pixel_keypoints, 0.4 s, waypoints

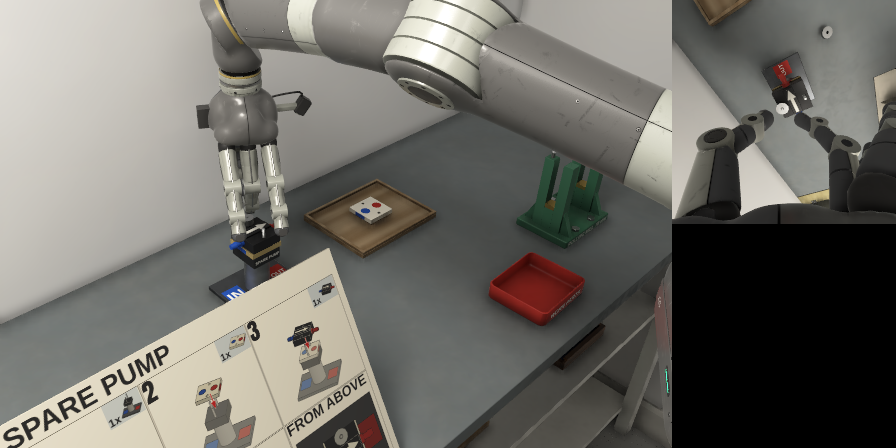R -138 -49 1147, -2 82 57, 26 55 -79, 28, tips 0 -26 176, 30 124 157, 0 24 178, -30 124 157. Base. Camera 803, 3 -82 -57

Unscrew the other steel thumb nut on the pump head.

R407379518408466519413492516t500501500i500500500m500500500r500500500 B500500500
